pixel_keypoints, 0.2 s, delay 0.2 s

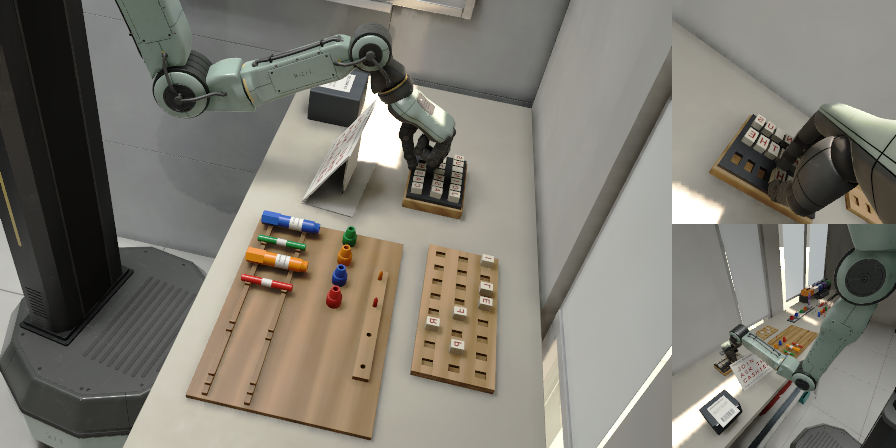R 168 -117 1285, -7 74 66, 96 23 -15, 5, tips 19 39 148, 21 72 150, 8 54 76, -14 51 67. Base. Camera 805, 11 -74 -67

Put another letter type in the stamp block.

R594334503579411502589414503t500503499i500498499m500500500r500500500 B500500500
